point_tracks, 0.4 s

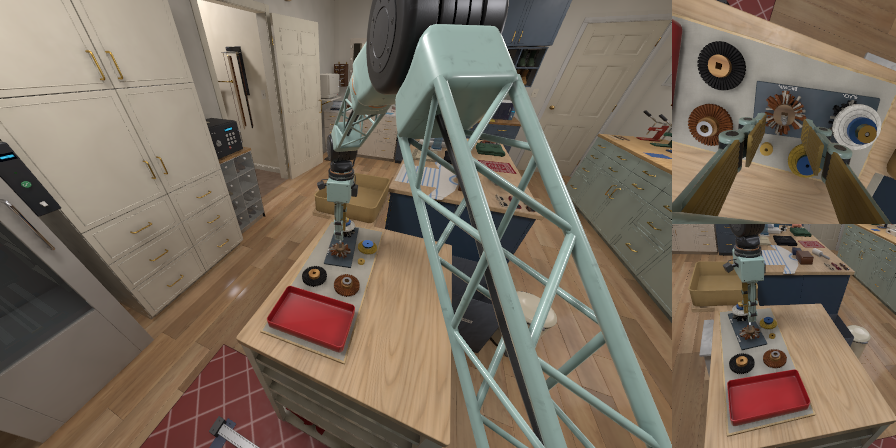R 19 25 927, 0 81 59, 20 -57 80, 56. Camera 719, 0 -81 -59
0: (339.8, 204.1, 0.857)
1: (337.8, 234.7, 0.897)
2: (341.1, 223.8, 0.957)

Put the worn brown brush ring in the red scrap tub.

0: (339.6, 216.5, 0.892)
1: (337.6, 245.3, 0.932)
2: (340.8, 234.1, 0.992)
